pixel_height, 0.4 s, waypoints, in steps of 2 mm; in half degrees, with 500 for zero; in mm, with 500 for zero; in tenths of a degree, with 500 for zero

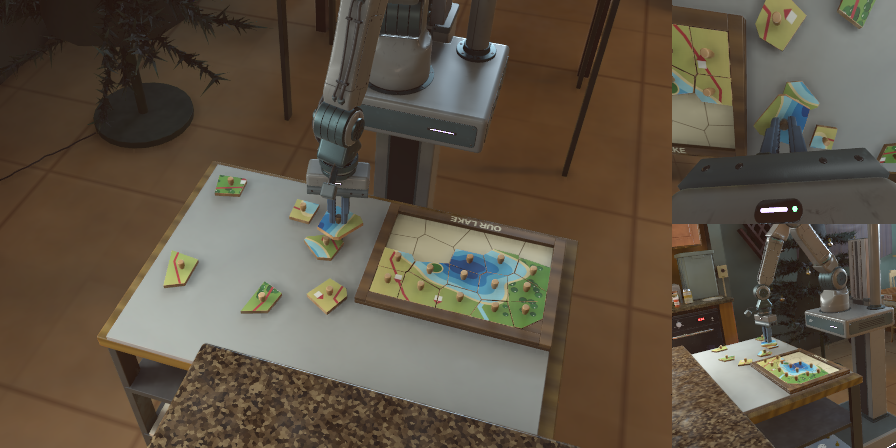R 2 997 976, 0 100 -1, -99 0 11, 11. Base. Camera 1864, 0 72 69, 100 0 0

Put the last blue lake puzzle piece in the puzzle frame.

R373220433500423500489 B500500500
